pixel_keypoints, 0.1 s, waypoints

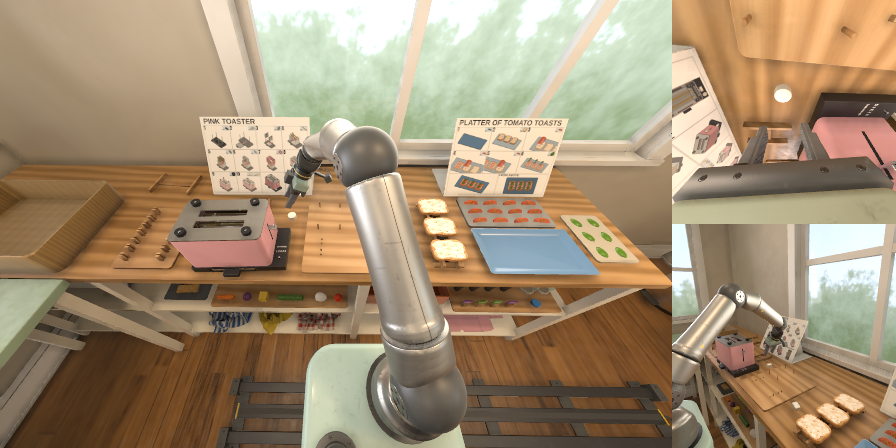R -171 -88 808, -48 62 62, 17 76 -63, 46. Base. Camera 1481, 0 -64 -77

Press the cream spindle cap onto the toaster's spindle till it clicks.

R465432517453458516453477517 B500500500
